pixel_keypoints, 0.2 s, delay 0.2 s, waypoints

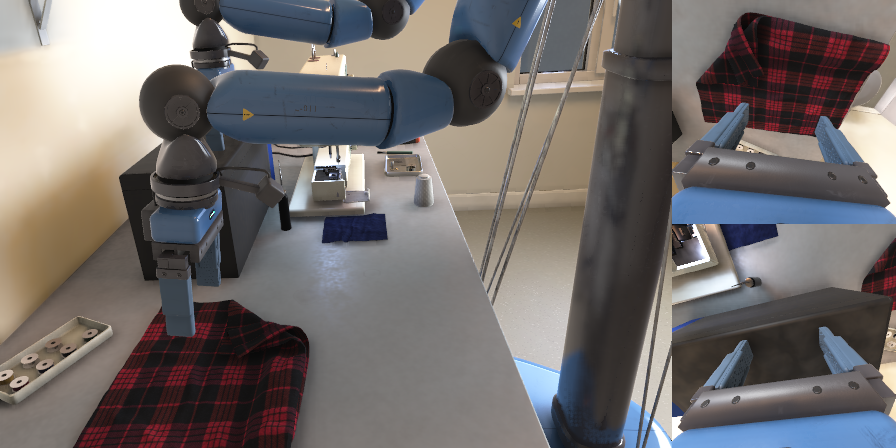R -205 -161 939, 6 91 42, -8 42 -90, 94. L -163 86 596, -4 91 40, -6 40 -91, 94. Camera 449, -6 -91 -42

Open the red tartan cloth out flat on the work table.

R377265500 L335547573328721572359637561
